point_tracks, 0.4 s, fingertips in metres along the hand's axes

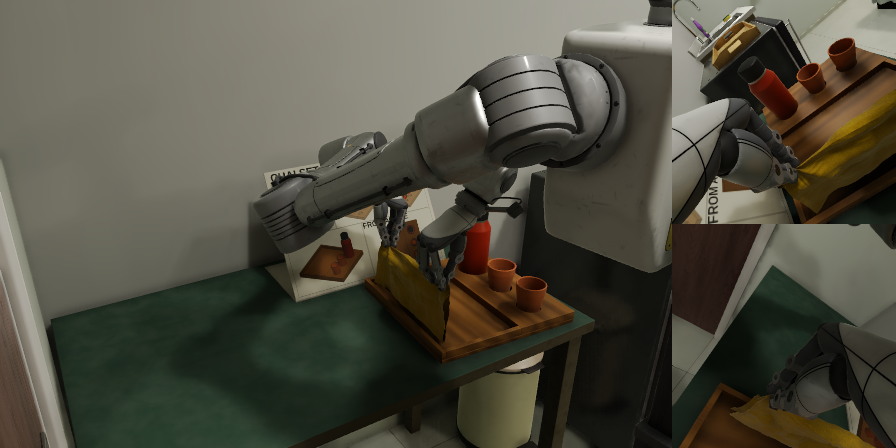R 206 112 1161, 1 91 40, -94 15 -32, 0, tips 17 43 135, 27 54 136, 6 51 135, -11 51 131. L 120 37 1340, 2 92 40, -92 17 -36, 0, tips 18 -45 135, 25 -57 137, 7 -56 136, -11 -51 131. Base. Camera 722, -2 -91 -40
0: (443.8, 224.0, 1.112)
1: (444.4, 278.9, 1.164)
2: (435.4, 280.8, 1.158)
3 thumb: (0.017, 0.043, 0.135)
4 index: (0.027, 0.054, 0.136)
5 middle: (0.006, 0.051, 0.135)
6 ring: (-0.011, 0.051, 0.131)
10: (388.7, 189.4, 1.292)
11: (383.9, 240.1, 1.336)
12: (391.7, 238.4, 1.343)
13 thumb: (0.018, -0.045, 0.135)
14 index: (0.025, -0.057, 0.137)
15 middle: (0.007, -0.056, 0.136)
16 ring: (-0.011, -0.051, 0.131)
base: (0.000, 0.000, 0.000)

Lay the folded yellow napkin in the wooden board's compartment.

0: (461.3, 243.8, 1.150)
1: (461.4, 296.1, 1.201)
2: (452.8, 298.1, 1.195)
3 thumb: (0.020, 0.068, 0.125)
4 index: (0.022, 0.040, 0.130)
5 middle: (0.006, 0.045, 0.132)
6 ring: (-0.012, 0.052, 0.131)
10: (405.3, 206.6, 1.328)
11: (400.0, 255.2, 1.373)
12: (407.6, 253.5, 1.380)
13 thumb: (0.020, -0.068, 0.126)
14 index: (0.022, -0.042, 0.131)
15 middle: (0.006, -0.049, 0.133)
16 ring: (-0.011, -0.052, 0.131)
base: (0.000, 0.000, -0.001)
